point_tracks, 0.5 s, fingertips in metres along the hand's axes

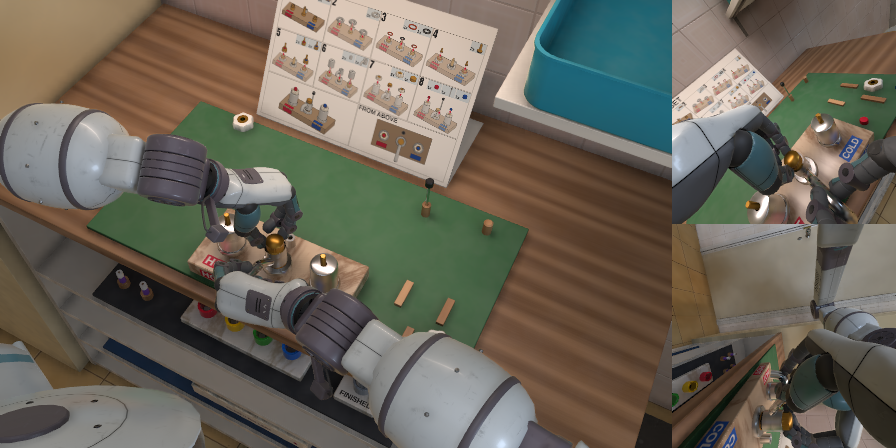R -128 86 1101, -6 -22 97, -98 -17 -10, 5, tips 26 53 150, 30 84 157, 6 72 154. L -108 15 1154, 2 59 81, -79 50 -35, 10, tips 23 -42 152, 32 -78 153, 8 -66 148. Base. Camera 1043, -1 -60 -80
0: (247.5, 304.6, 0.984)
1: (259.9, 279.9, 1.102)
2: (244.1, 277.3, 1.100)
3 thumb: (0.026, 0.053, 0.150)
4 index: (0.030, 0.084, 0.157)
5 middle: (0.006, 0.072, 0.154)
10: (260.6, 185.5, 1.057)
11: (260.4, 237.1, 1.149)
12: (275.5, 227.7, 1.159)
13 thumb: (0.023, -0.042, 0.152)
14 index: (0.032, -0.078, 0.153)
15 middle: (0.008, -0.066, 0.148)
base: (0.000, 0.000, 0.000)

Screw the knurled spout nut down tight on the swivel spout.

0: (250.9, 306.9, 0.980)
1: (261.1, 282.0, 1.098)
2: (248.2, 280.0, 1.096)
3 thumb: (0.023, 0.065, 0.145)
4 index: (0.029, 0.057, 0.148)
5 middle: (0.006, 0.067, 0.152)
10: (262.0, 186.1, 1.055)
11: (264.2, 236.1, 1.148)
12: (274.4, 229.8, 1.156)
13 thumb: (0.031, -0.068, 0.143)
14 index: (0.030, -0.058, 0.147)
15 middle: (0.007, -0.063, 0.148)
